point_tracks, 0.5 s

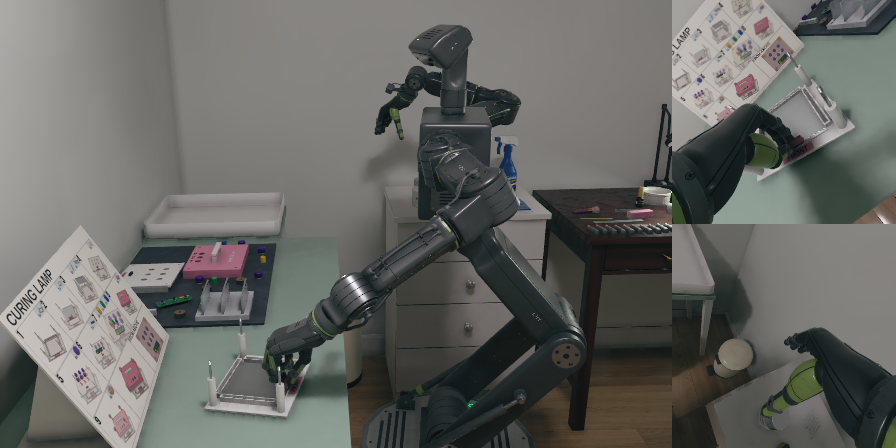R 184 -311 2228, 0 95 32, -63 -25 73, 96, tips 15 -12 123, 21 106 124, 4 106 125, -13 107 122, -28 104 102. L -89 283 1182, -11 94 33, 98 16 -14, 0, tips 15 -41 123, 24 -55 125, 6 -55 125, -10 -43 56, -22 -42 50. Base. Camera 661, -2 -95 -31
0: (389.2, 97.7, 2.189)
1: (400.2, 135.4, 2.185)
2: (376.9, 130.4, 2.270)
3: (0.015, -0.012, 0.123)
4: (0.021, 0.106, 0.124)
5: (0.004, 0.106, 0.125)
6: (-0.013, 0.107, 0.122)
7: (-0.028, 0.104, 0.102)
10: (291.7, 319.5, 1.142)
11: (291.5, 378.8, 1.180)
12: (280.9, 376.7, 1.183)
13: (0.015, -0.041, 0.123)
14: (0.024, -0.055, 0.125)
15: (0.006, -0.055, 0.125)
16: (-0.010, -0.043, 0.056)
17: (-0.022, -0.042, 0.050)
base: (0.000, 0.000, 0.000)

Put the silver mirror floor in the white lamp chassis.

0: (389.1, 97.7, 2.189)
1: (400.1, 135.3, 2.185)
2: (376.8, 130.4, 2.270)
10: (292.1, 320.1, 1.143)
11: (296.4, 380.3, 1.180)
12: (277.1, 376.4, 1.185)
13: (0.015, -0.031, 0.124)
14: (0.024, -0.063, 0.126)
15: (0.006, -0.064, 0.125)
16: (-0.010, -0.041, 0.060)
17: (-0.022, -0.041, 0.054)
